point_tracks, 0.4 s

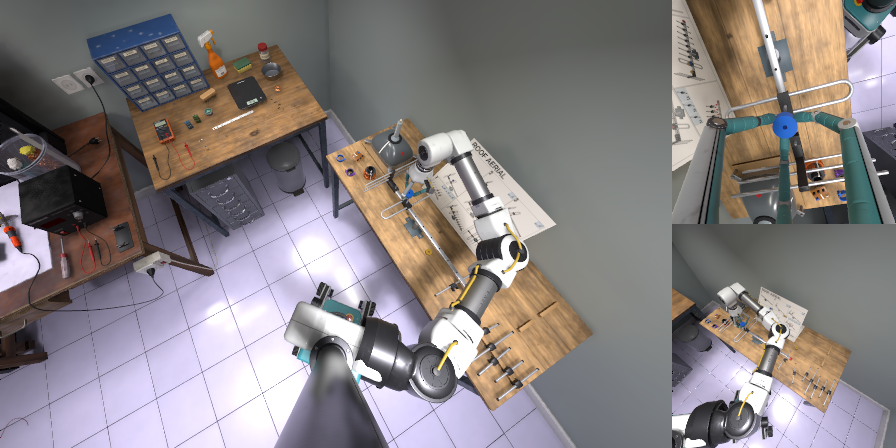R 306 -128 1003, 4 34 94, -96 -25 13, 31, tips 0 -20 199, 20 12 199, -20 12 199. Base. Camera 1034, 0 -36 -93
0: (416.6, 177.4, 0.890)
1: (414.6, 193.8, 1.000)
2: (402.4, 190.9, 1.006)
3: (0.000, -0.020, 0.199)
4: (0.020, 0.012, 0.199)
5: (-0.020, 0.012, 0.199)
base: (0.000, 0.000, 0.000)

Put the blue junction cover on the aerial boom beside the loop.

0: (418.0, 183.1, 0.894)
1: (413.9, 198.3, 1.005)
2: (405.3, 196.4, 1.009)
3: (0.000, -0.006, 0.195)
4: (-0.001, -0.002, 0.191)
5: (0.002, 0.000, 0.191)
